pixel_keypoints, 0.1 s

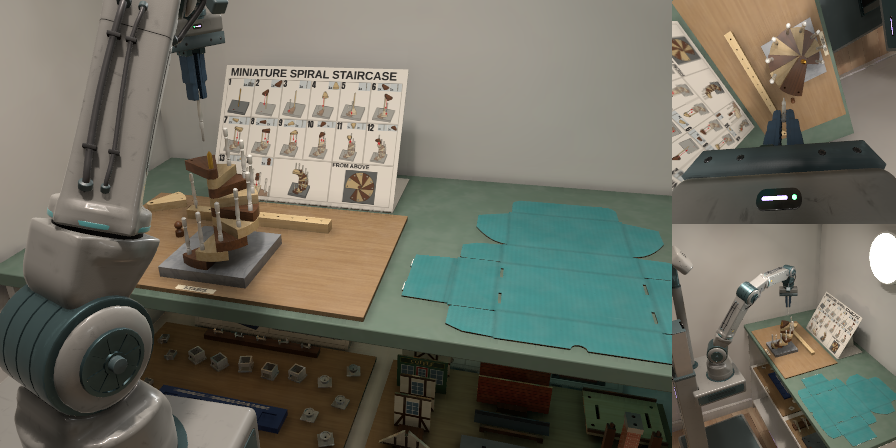R -235 -222 970, 3 90 44, -62 36 -70, 6. Camera 511, -3 -90 -44

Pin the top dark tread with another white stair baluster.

R351191475367304475358307478
